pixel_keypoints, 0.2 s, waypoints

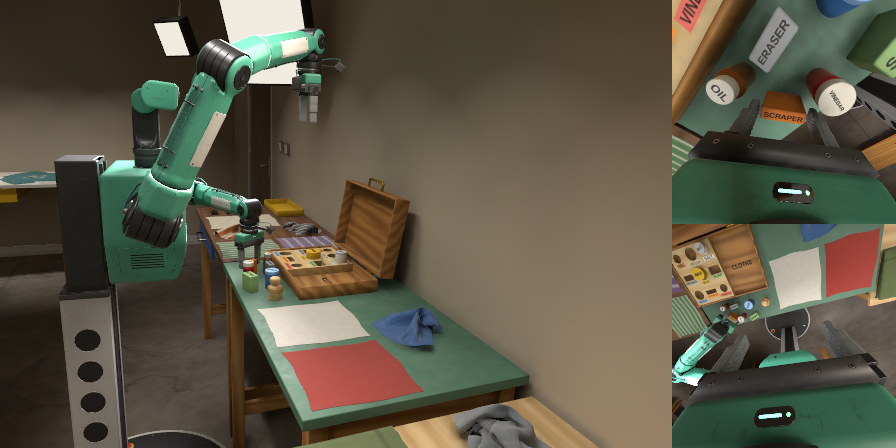R -82 -308 1446, -3 97 23, 29 23 -93, 110. L -326 147 1875, -4 97 23, -56 17 -81, 70. Base. Camera 648, 3 -97 -24

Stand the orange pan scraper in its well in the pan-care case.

R472277500 L413511500406560503420553498 B500500500
